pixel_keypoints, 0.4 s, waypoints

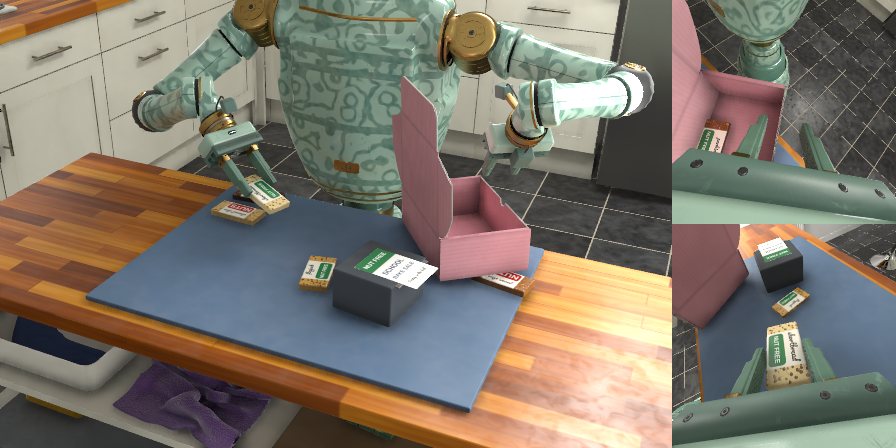R -145 -73 1531, 56 81 -19, -68 32 -66, 50. L 306 -104 1529, -12 43 89, 98 -6 17, 44. Base. Camera 774, 1 -88 -47

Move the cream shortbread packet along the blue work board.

R339385509380455492349468502 L684364500679413500646416500 B500500500
